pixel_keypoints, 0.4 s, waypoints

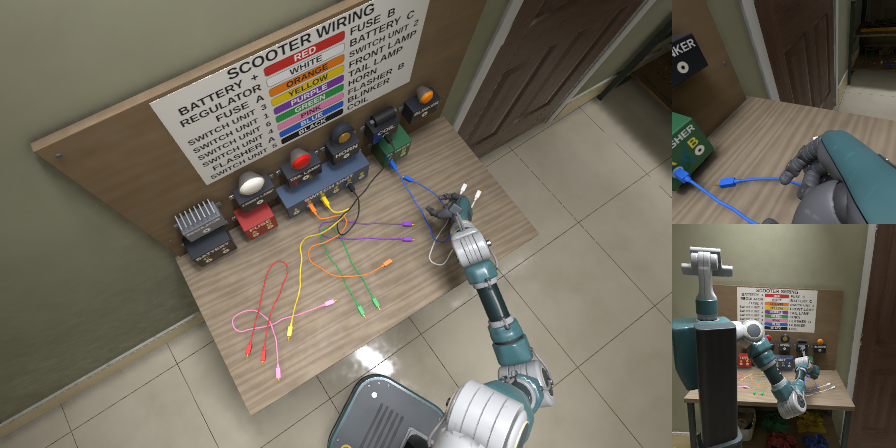R 280 -57 1126, -53 -22 82, 73 -60 32, 22, tips 15 21 124, 15 73 125, 7 44 74, -10 40 66, -22 39 60. Base. Camera 1127, 0 -34 -94

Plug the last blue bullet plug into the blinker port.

R614440545576445539586425539t500500500i500500500m500500500r500499499l500500500 B500500500
